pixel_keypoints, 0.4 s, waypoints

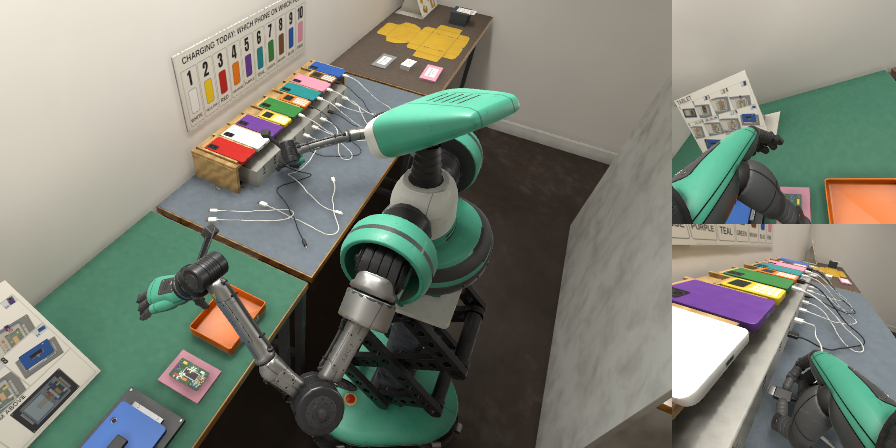R -198 -211 1560, -45 46 77, 47 -61 64, 4, tips 18 33 107, 18 59 108, 7 45 62, -10 42 56, -22 42 51. L -348 175 933, -6 56 83, 100 7 2, 96, tips 15 12 123, 21 -106 124, 4 -106 125, -13 -107 122, -28 -104 102. Base. Camera 1014, 6 -70 -72

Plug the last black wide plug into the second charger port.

R456383501443413503445410499t502518490i503484489m500500500r500500500l500500500 L326580500 B500500500
